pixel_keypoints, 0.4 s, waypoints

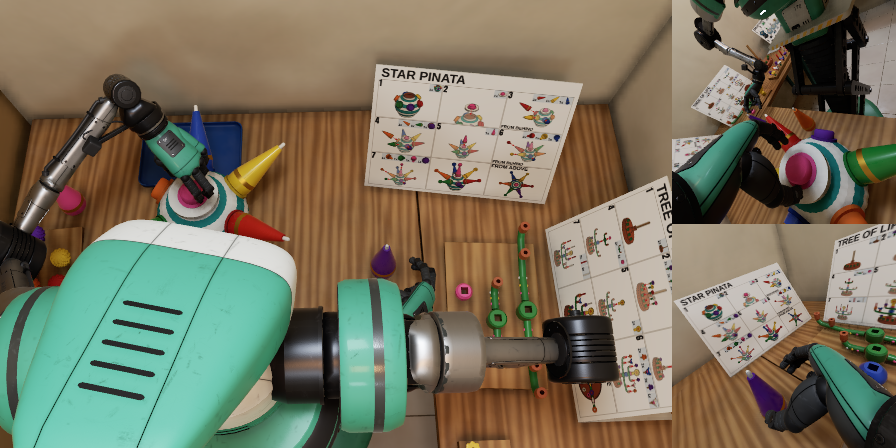R 127 101 1262, -36 -44 82, 89 -42 16, 65, tips 15 7 124, 24 86 125, 6 87 125, -10 40 66, -22 39 59. L -287 -78 1191, 0 39 92, -79 -57 24, 64, tips 15 -7 124, 24 -86 126, 6 -86 125, -10 -40 66, -21 -39 59. Base. Camera 1312, 0 -38 -92

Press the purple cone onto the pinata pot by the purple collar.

R578606538533575535570547536t500500500i500499500m500499500r500500500l500500500 L341406529342432526370465527t500497500i500503500m500504500r500500500l500500500 B500500500
